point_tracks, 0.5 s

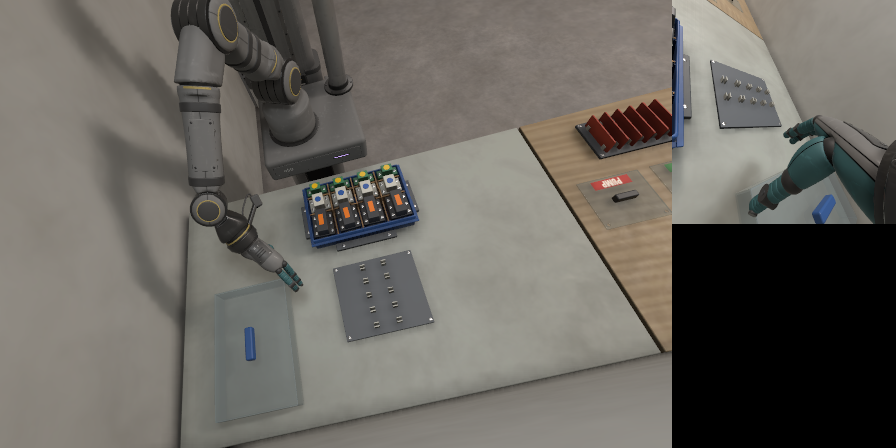R -116 106 724, 20 48 85, 71 53 -47, 81, tips 12 -10 103, 18 88 105, 3 89 105. Base. Camera 773, -17 -46 -87
0: (261.8, 247.7, 0.622)
1: (269.0, 257.3, 0.748)
2: (297.6, 284.1, 0.701)
3: (0.012, -0.010, 0.103)
4: (0.018, 0.088, 0.105)
5: (0.003, 0.089, 0.105)
base: (0.000, 0.000, 0.000)

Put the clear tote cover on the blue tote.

0: (231.2, 296.9, 0.588)
1: (250.0, 291.9, 0.716)
2: (263.2, 334.7, 0.666)
3: (0.013, -0.009, 0.104)
